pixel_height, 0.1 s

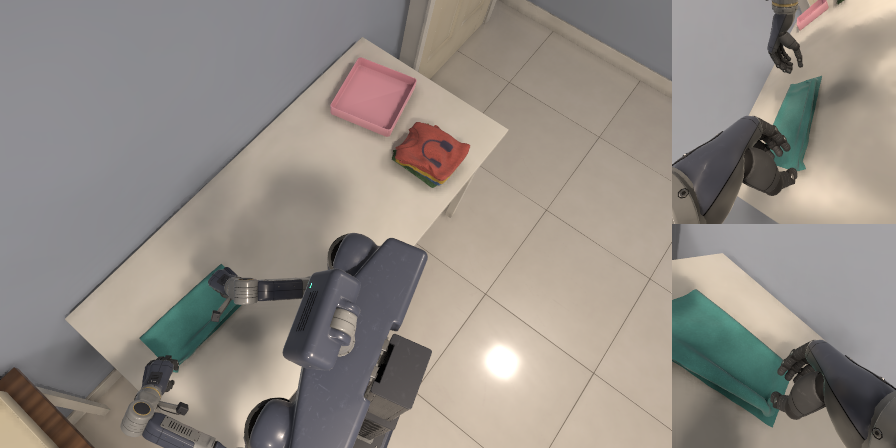R -316 1625 488, 0 100 0, -79 0 62, 26, tips 15 26 124, 21 67 125, 4 67 125, -12 68 122, -27 70 109. L -447 1624 233, 0 99 11, -6 11 -99, 26, tips 15 -26 124, 21 -68 125, 4 -68 126, -13 -68 122, -28 -70 109. Base. Camera 1747, 2 91 41, 100 -2 0

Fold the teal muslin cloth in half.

R223291122500500500501t500499500i500499500m500500500r500500500l500500500 L172374122500500500501t500501500i500500500m500500500r500499499l500500500 B504469549
